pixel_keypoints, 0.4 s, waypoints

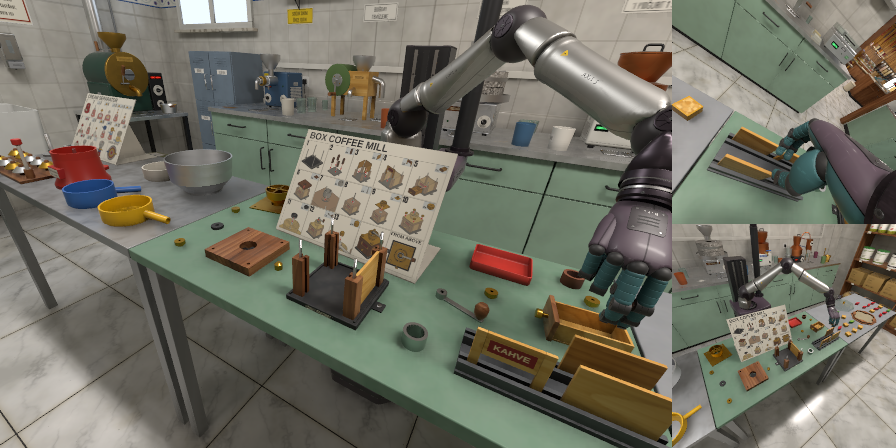R 367 111 403, -5 89 45, -61 32 -72, 20, tips 15 30 125, 23 64 125, 6 65 125, -10 40 66, -21 39 60. Base. Camera 419, 4 -89 -45

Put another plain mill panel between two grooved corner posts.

R839549508787650509795679504t500500500i500500500m500500500r500500500l500500500 B500500500
